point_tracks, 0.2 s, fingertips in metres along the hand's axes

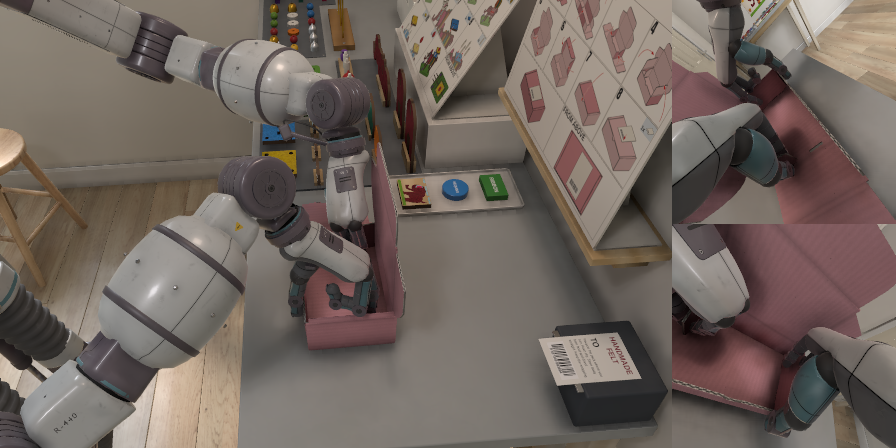R -3 135 927, -7 82 57, 99 12 -5, 59, tips 23 2 153, 27 109 156, 9 55 90. L 30 36 1077, 18 67 72, -7 -72 69, 0, tips 23 -43 154, 26 -61 153, 9 -55 79. Base. Camera 775, -2 -74 -67
0: (339.0, 248.7, 0.859)
1: (307.6, 307.7, 0.929)
2: (358.6, 314.1, 0.925)
3 thumb: (0.023, 0.002, 0.153)
4 index: (0.027, 0.109, 0.156)
5 middle: (0.009, 0.055, 0.090)
10: (340.4, 196.1, 0.990)
11: (351.3, 239.2, 1.084)
12: (352.3, 247.6, 1.070)
13 thumb: (0.023, -0.043, 0.154)
14 index: (0.026, -0.061, 0.153)
15 middle: (0.009, -0.055, 0.079)
base: (0.000, 0.000, 0.000)

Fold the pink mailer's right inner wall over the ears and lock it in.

0: (342.2, 254.0, 0.857)
1: (310.4, 312.5, 0.927)
2: (360.4, 320.1, 0.922)
3 thumb: (0.022, 0.006, 0.153)
4 index: (0.021, 0.112, 0.155)
5 middle: (0.009, 0.054, 0.091)
10: (340.5, 206.2, 1.008)
11: (350.4, 247.3, 1.103)
12: (351.3, 255.7, 1.089)
13 thumb: (0.024, -0.059, 0.150)
14 index: (0.027, -0.055, 0.151)
15 middle: (0.009, -0.056, 0.079)
